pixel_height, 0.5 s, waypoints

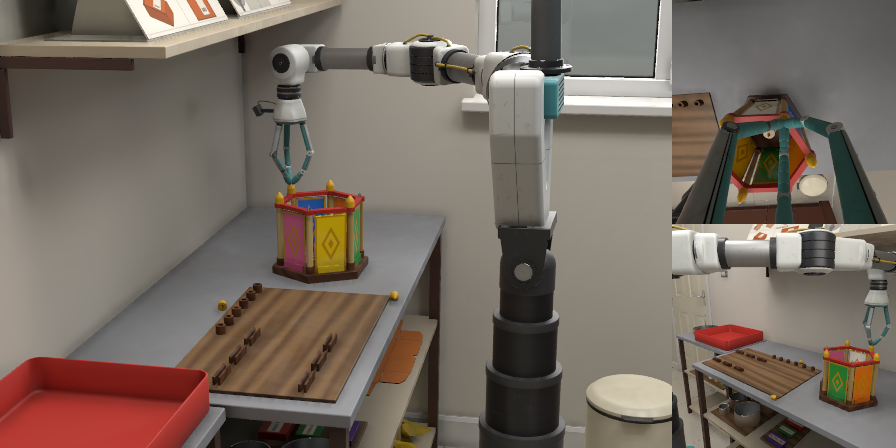R -117 586 2523, 0 100 0, 73 0 69, 0, tips 0 -5 199, 4 3 198, -4 3 198. Base. Camera 793, 0 27 96, 100 1 0

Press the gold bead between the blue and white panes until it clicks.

R290179208500500500538t500479501i519510501m483510501 B500500500
